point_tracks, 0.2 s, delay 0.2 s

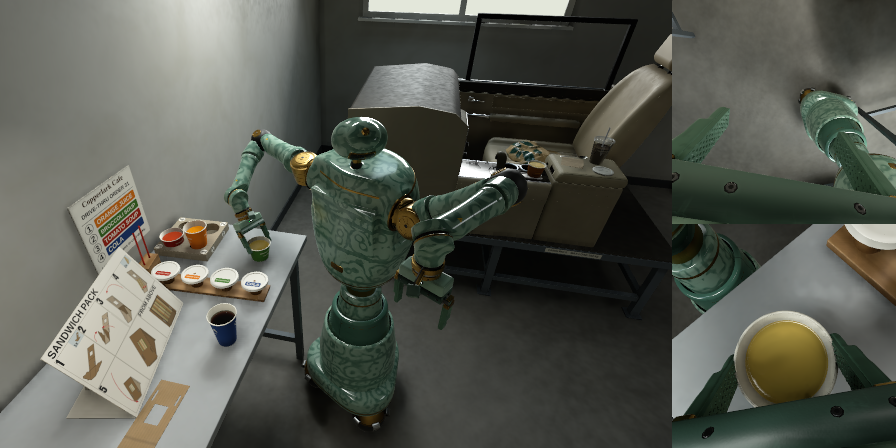R -308 84 1599, 38 89 24, -64 44 -63, 90. L 194 199 928, 0 81 58, -73 -40 55, 110. Base. Camera 1072, 1 -81 -58
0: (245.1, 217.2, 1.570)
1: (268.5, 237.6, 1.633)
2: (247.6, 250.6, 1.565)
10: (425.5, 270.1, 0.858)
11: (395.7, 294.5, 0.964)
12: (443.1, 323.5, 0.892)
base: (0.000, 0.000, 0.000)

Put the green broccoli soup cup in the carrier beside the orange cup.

0: (233.7, 202.2, 1.580)
1: (256.0, 225.4, 1.630)
2: (232.9, 235.3, 1.575)
10: (425.7, 270.2, 0.858)
11: (395.9, 294.5, 0.964)
12: (443.3, 323.5, 0.892)
